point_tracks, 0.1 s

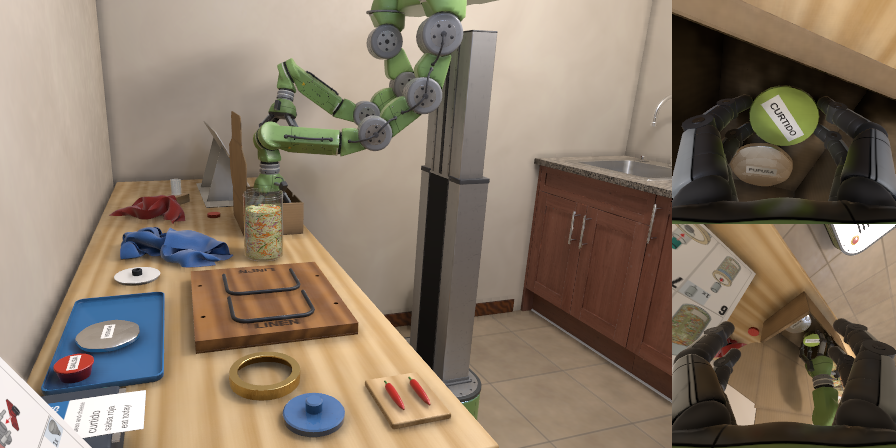R -202 -282 1788, -16 99 -5, 92 13 -37, 110, tips 18 -63 147, 18 63 147, -18 63 147, -18 -63 146. L -201 -10 1579, -2 96 28, -82 14 -56, 72, tips 19 45 147, 18 -43 147, -18 -44 147, -18 44 147. Base. Camera 460, 2 -96 -28
0: (282.3, 107.8, 1.795)
1: (260.2, 140.2, 1.812)
2: (293.4, 142.9, 1.764)
3: (0.018, -0.063, 0.147)
4: (0.018, 0.063, 0.147)
5: (-0.018, 0.063, 0.147)
6: (-0.018, -0.063, 0.146)
10: (268.8, 181.2, 1.545)
11: (255.7, 222.0, 1.553)
12: (282.5, 217.8, 1.605)
13: (0.019, 0.045, 0.147)
14: (0.018, -0.043, 0.147)
15: (-0.018, -0.044, 0.147)
16: (-0.018, 0.044, 0.147)
base: (0.000, 0.000, 0.000)

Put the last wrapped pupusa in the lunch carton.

0: (282.3, 107.8, 1.795)
1: (260.2, 140.3, 1.812)
2: (293.4, 142.9, 1.764)
5: (-0.018, 0.064, 0.147)
6: (-0.018, -0.064, 0.146)
10: (268.8, 181.2, 1.545)
11: (254.5, 222.2, 1.551)
12: (283.7, 217.6, 1.607)
13: (0.019, 0.048, 0.147)
14: (0.018, -0.048, 0.147)
15: (-0.018, -0.048, 0.147)
16: (-0.018, 0.050, 0.147)
